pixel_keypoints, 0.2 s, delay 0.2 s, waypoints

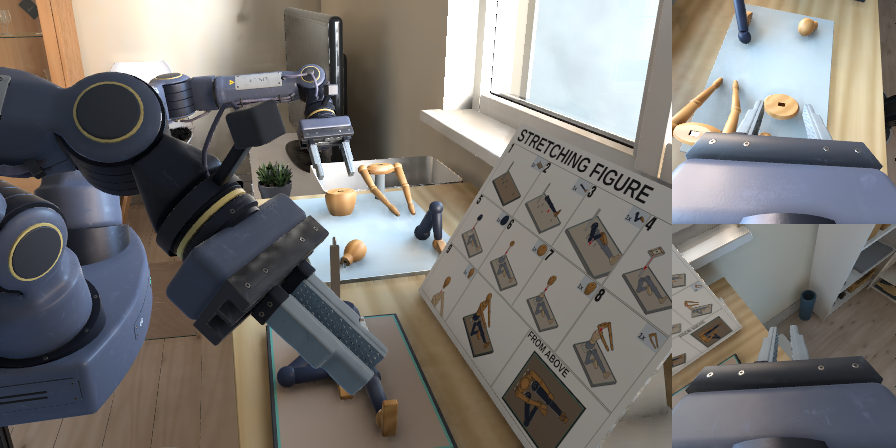R 15 90 395, 73 68 -7, -40 35 -84, 17. L -1 -111 1250, 24 90 -36, -95 13 -28, 56. Base. Camera 462, -2 -93 -38

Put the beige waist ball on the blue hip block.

R391520499 L485345539483417543513412542 B500500500
